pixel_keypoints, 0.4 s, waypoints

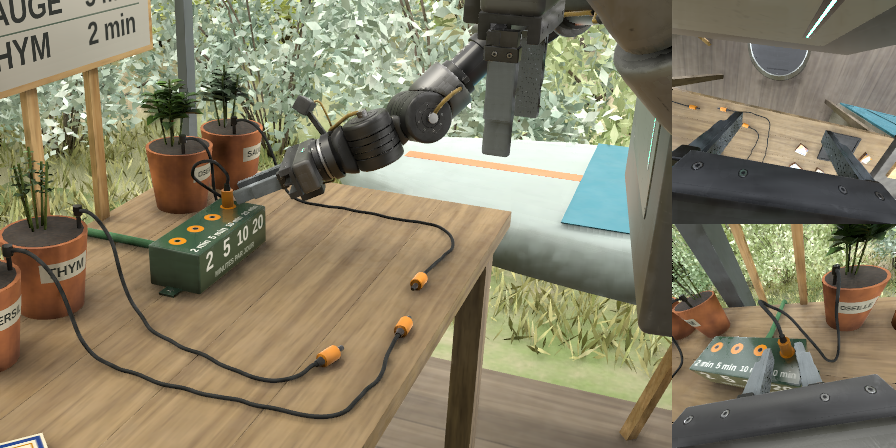R -136 -50 1343, -91 34 21, 7 -38 92, 30. L 145 -85 735, -2 92 39, -38 35 -86, 110. Camera 562, 2 -92 -39

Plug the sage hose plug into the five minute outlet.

R508365459452458480462441480 L691129500
